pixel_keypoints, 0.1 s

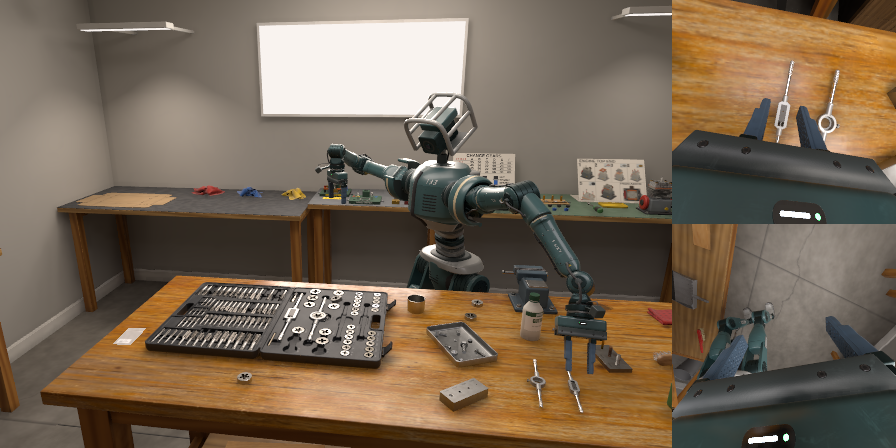R 6 -114 2143, 1 96 29, -46 -25 85, 110. L 602 355 1194, -14 96 -25, -96 -8 25, 38. Base. Camera 756, -1 -96 -29

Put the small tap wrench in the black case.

R500420500 L739645505726714506750719506
